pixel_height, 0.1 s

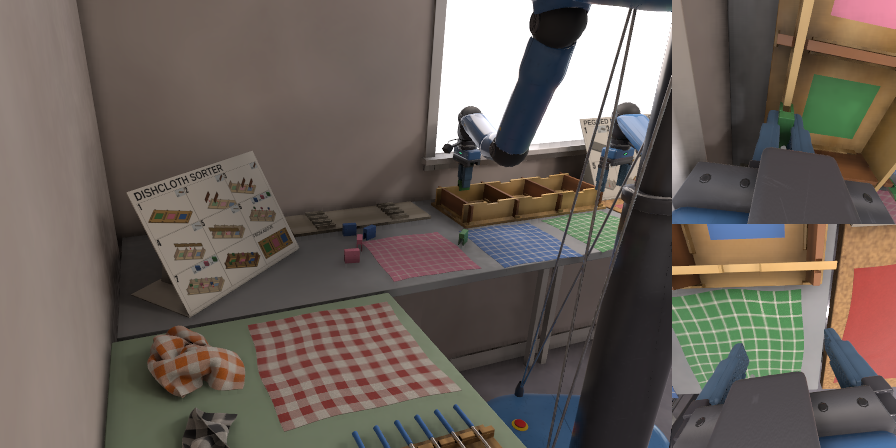R 881 517 1598, 0 100 0, 88 0 47, 93. L 440 549 1711, 0 100 0, 31 0 -95, 15. Base. Camera 629, 0 38 93, 100 0 0

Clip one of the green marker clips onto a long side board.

R610184112 L463184075500500500485 B500500500
